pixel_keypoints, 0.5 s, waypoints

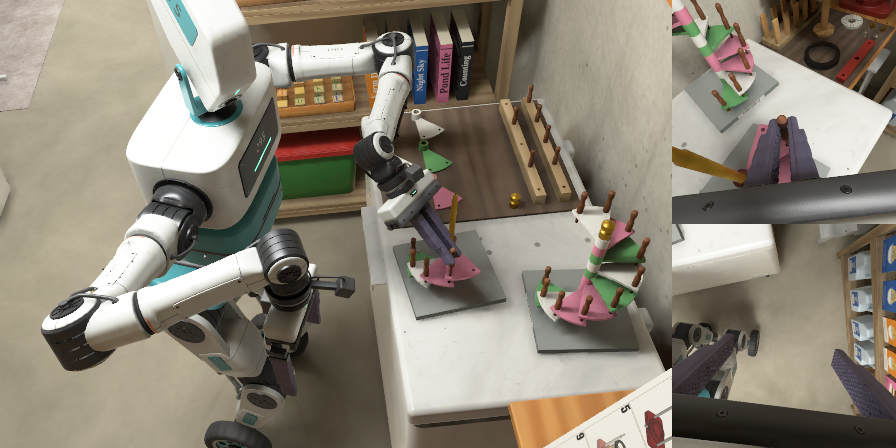R -57 213 1136, 6 65 76, -26 74 -62, 128. L 227 62 1346, 60 77 21, -64 62 -46, 11. Base. Camera 1248, -6 -65 -76

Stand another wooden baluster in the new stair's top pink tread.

L578481507609557508616545506 B500500500
